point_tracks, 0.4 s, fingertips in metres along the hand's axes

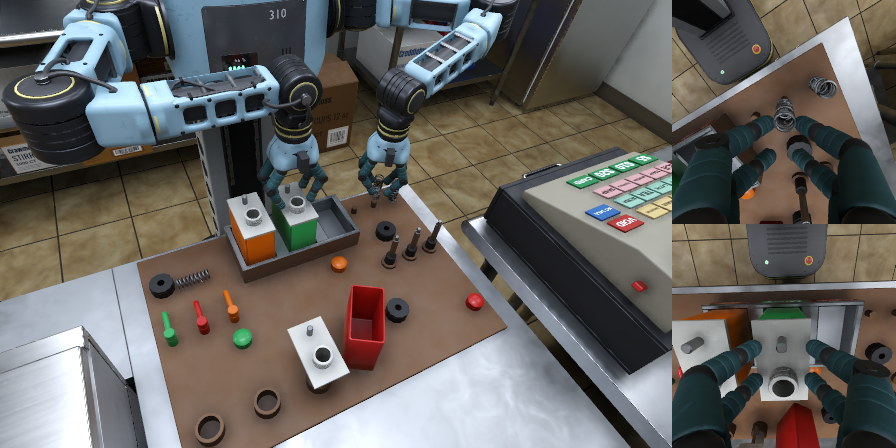R -81 -59 775, -9 66 75, 90 -27 35, 40, tips 19 -28 131, 19 28 131, -19 29 131, -19 -30 131. L 94 -85 892, -9 65 75, 99 10 4, 17, tips 19 17 131, 19 -16 131, -19 -15 131, -19 16 131. Base. Camera 703, 9 -65 -75
0: (292.2, 139.4, 0.685)
1: (276.3, 195.6, 0.764)
2: (306.4, 187.6, 0.785)
3 thumb: (0.019, -0.028, 0.131)
4 index: (0.019, 0.028, 0.131)
5 middle: (-0.019, 0.029, 0.131)
6 ring: (-0.019, -0.030, 0.131)
10: (389.4, 138.3, 0.802)
11: (387.2, 184.2, 0.893)
12: (370.0, 182.4, 0.892)
13 thumb: (0.019, 0.017, 0.131)
14 index: (0.019, -0.016, 0.131)
15 middle: (-0.019, -0.015, 0.131)
16 ring: (-0.019, 0.016, 0.131)
base: (0.000, 0.000, 0.000)

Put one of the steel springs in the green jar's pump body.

0: (294.2, 134.0, 0.654)
1: (278.7, 192.0, 0.735)
2: (307.1, 185.9, 0.752)
3 thumb: (0.019, -0.024, 0.130)
4 index: (0.019, 0.022, 0.129)
5 middle: (-0.019, 0.022, 0.130)
6 ring: (-0.019, -0.023, 0.130)
10: (389.4, 138.2, 0.802)
11: (386.3, 184.1, 0.893)
12: (370.9, 182.4, 0.892)
13 thumb: (0.019, 0.015, 0.131)
14 index: (0.019, -0.014, 0.131)
15 middle: (-0.019, -0.016, 0.131)
16 ring: (-0.019, 0.017, 0.131)
